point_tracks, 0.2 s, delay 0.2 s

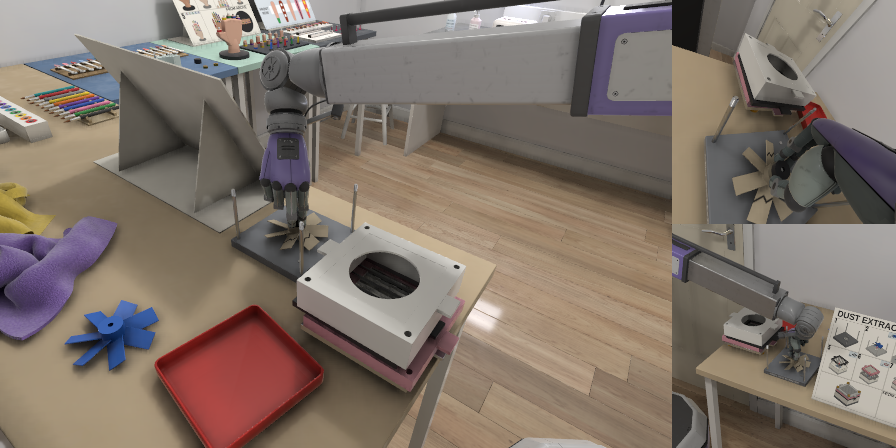R -66 -14 700, -5 81 59, 10 59 -80, 17, tips 15 31 122, 23 61 123, 6 64 122, -8 28 65, -17 31 57. Base. Camera 1216, 5 -81 -58
0: (295.8, 150.0, 0.629)
1: (295.8, 208.6, 0.714)
2: (296.3, 221.0, 0.685)
3: (0.015, 0.031, 0.122)
4: (0.023, 0.061, 0.123)
5: (0.006, 0.064, 0.122)
6: (-0.008, 0.028, 0.065)
7: (-0.017, 0.031, 0.057)
base: (0.000, 0.000, 0.000)

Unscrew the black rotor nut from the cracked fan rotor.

0: (294.4, 149.4, 0.629)
1: (294.6, 210.7, 0.708)
2: (296.1, 218.0, 0.691)
3: (0.015, 0.048, 0.116)
4: (0.022, 0.054, 0.121)
5: (0.006, 0.055, 0.119)
6: (-0.008, 0.029, 0.065)
7: (-0.016, 0.031, 0.057)
